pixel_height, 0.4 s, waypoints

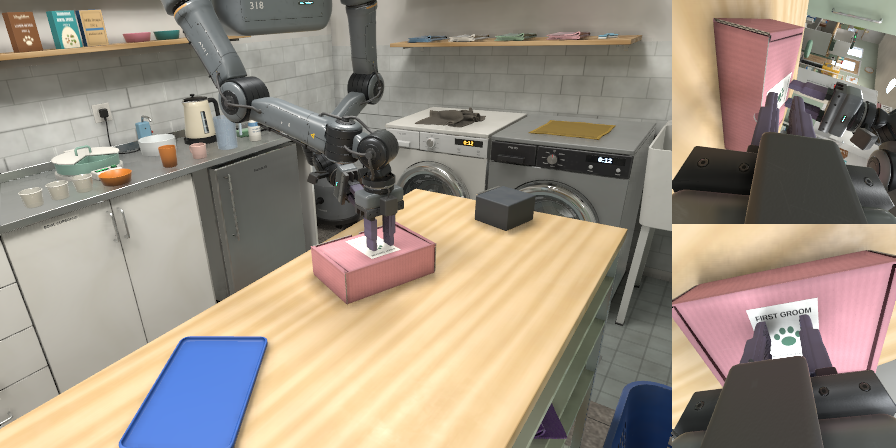R 71 462 947, 0 100 0, -87 0 -49, 34. L 50 441 1109, 45 34 -82, 17 -94 -30, 15. Base. Camera 559, -2 40 92, 100 6 0

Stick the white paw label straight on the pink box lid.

R371241085501499500500 L399190139500499500521 B500500500
